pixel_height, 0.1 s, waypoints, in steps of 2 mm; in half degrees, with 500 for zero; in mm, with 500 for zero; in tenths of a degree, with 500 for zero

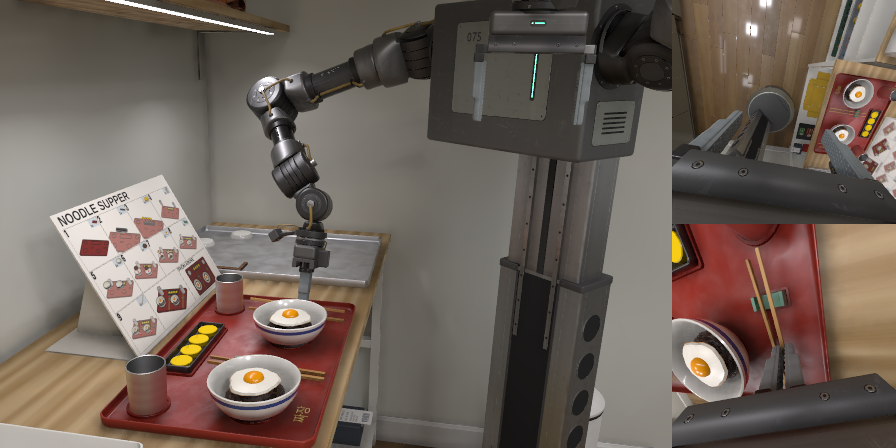R -61 486 1141, -10 96 -26, 14 28 95, 5. L 244 50 732, 0 100 0, -97 0 23, 110. Base. Camera 1324, 1 26 96, 100 -2 0

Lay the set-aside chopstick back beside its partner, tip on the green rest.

R302303415501500500501 L526112637499500500500 B500500500
